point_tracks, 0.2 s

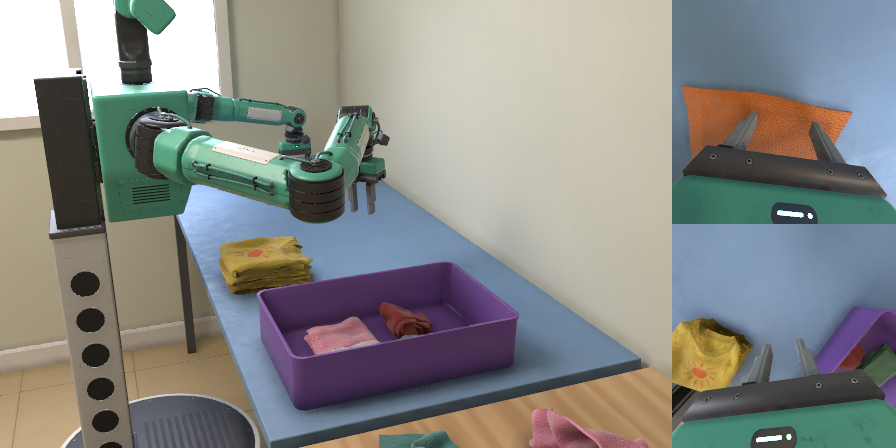R 63 -39 1669, 8 92 38, 85 13 -51, 35. L -148 -187 2597, 2 94 34, -94 13 -31, 78. Base. Camera 740, -2 -94 -34
0: (358.1, 157.9, 1.623)
1: (351.7, 205.1, 1.683)
2: (371.9, 207.9, 1.655)
10: (293.5, 140.2, 2.557)
11: (281.9, 173.5, 2.582)
12: (307.4, 170.8, 2.612)
base: (0.000, 0.000, 0.000)

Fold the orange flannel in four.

0: (364.2, 156.5, 1.653)
1: (355.9, 203.5, 1.708)
2: (377.4, 205.3, 1.688)
10: (293.6, 140.3, 2.557)
11: (281.9, 173.7, 2.582)
12: (307.4, 170.9, 2.612)
